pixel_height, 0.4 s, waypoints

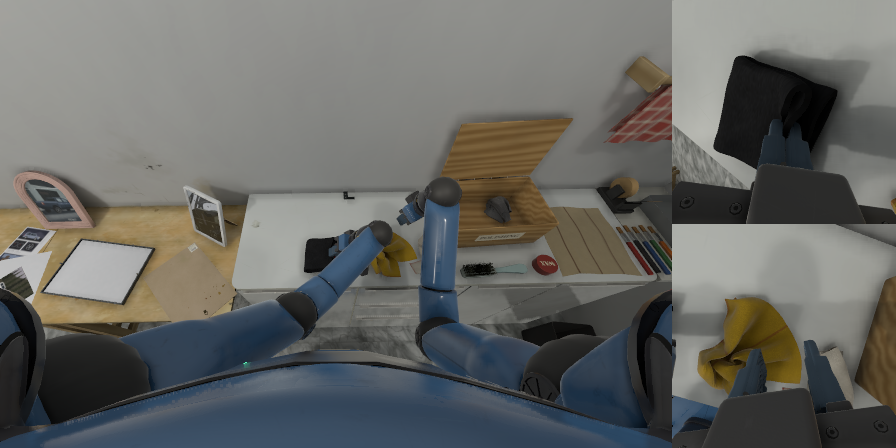R 224 669 445, -9 94 33, 87 -9 49, 40. L -8 800 386, -58 81 13, 82 57 10, 5. Base. Head 0 58. Camera 832, 0 85 53, 100 0 0

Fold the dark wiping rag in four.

R407216163 L333251032500500500512 B500500500
